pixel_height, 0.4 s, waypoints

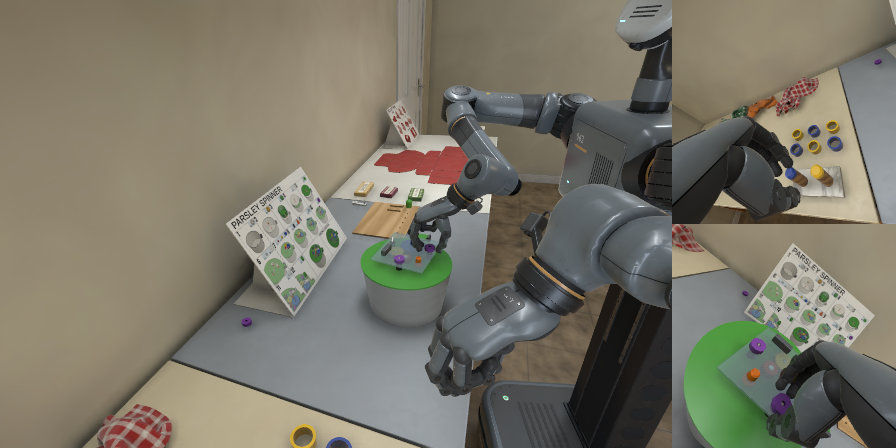R 197 490 774, 0 100 0, -91 0 42, 30, tips 16 24 124, 26 70 124, 6 70 124, -13 40 66. L 130 374 300, 1 100 1, 99 -1 12, 23, tips 16 -27 124, 25 -67 125, 6 -67 125, -13 -40 66. Base. Camera 662, -4 47 88, 100 7 0

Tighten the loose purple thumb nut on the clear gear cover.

R428245172500413499500t500500500i500500500m500500500r500500500 L467372289500500500500t500500500i500500500m500500500r500500499 B500500500
